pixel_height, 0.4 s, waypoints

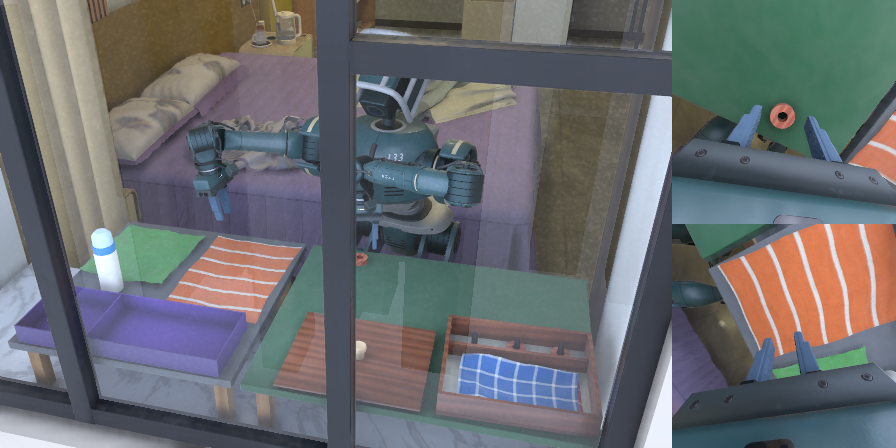R -310 904 1602, 18 98 -5, -39 3 -92, 29. L 53 992 1574, 0 98 -20, -100 0 -3, 61. Base. Camera 1053, -1 51 86, 100 1 0

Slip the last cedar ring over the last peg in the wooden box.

R222211149 L358242060501500500500
